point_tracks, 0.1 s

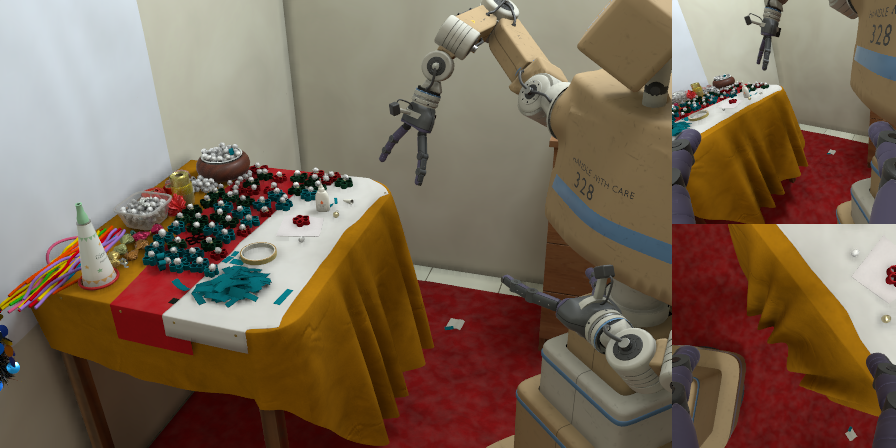R 146 -128 1600, -32 90 28, -47 -41 78, 126, tips 0 -74 146, 0 74 147. L 347 87 1144, -22 -40 89, 97 -6 22, 126, tips 0 75 146, 0 -74 147. Camera 869, -8 -87 -49
0: (418.4, 115.7, 1.566)
1: (418.1, 177.9, 1.543)
2: (382.7, 155.3, 1.657)
3: (0.000, -0.074, 0.146)
4: (0.000, 0.074, 0.147)
10: (590.8, 315.2, 1.037)
11: (590.7, 273.6, 1.160)
12: (508.5, 280.7, 1.128)
13: (0.000, 0.075, 0.146)
14: (0.000, -0.074, 0.147)

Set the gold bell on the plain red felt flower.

0: (418.7, 124.6, 1.576)
1: (418.2, 186.5, 1.553)
2: (383.0, 163.4, 1.667)
10: (589.4, 326.4, 1.048)
11: (589.5, 283.9, 1.170)
12: (507.9, 291.2, 1.139)
